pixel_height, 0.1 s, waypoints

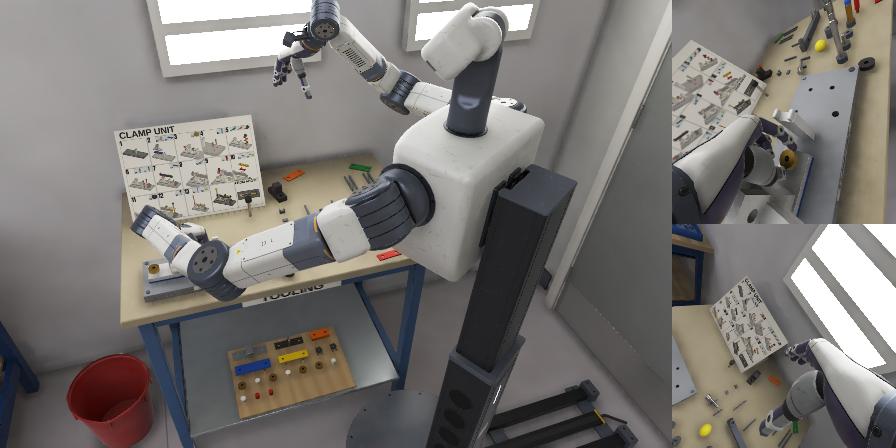R -107 554 1241, 0 100 0, -74 0 67, 96, tips 15 -12 123, 21 106 124, 4 106 125, -13 107 122, -28 104 102. L -370 953 1012, 2 100 1, -45 2 -90, 5, tips 0 -32 124, 31 -59 126, 7 -44 69, -10 -42 62, -22 -40 56. Base. Camera 1015, 1 63 77, 100 -2 0

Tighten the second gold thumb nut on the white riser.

R291087462 L197256061500500500515t513511500i487490500m500500498l501500499 B500500500
